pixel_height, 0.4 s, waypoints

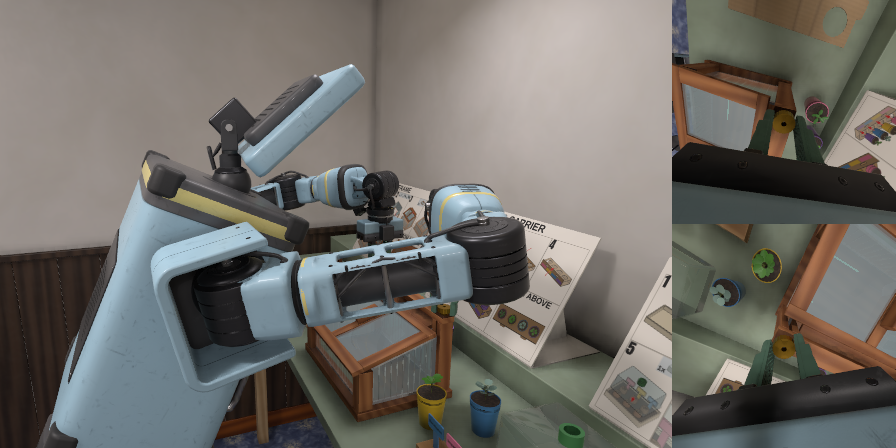R 219 379 892, 0 100 0, -88 0 47, 27. L 111 376 1158, 0 100 0, 92 0 40, 27. Base. Camera 580, 0 22 97, 100 0 0

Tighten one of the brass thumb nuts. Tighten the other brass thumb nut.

R443306201500585500473 L378265203500586501473 B500500500
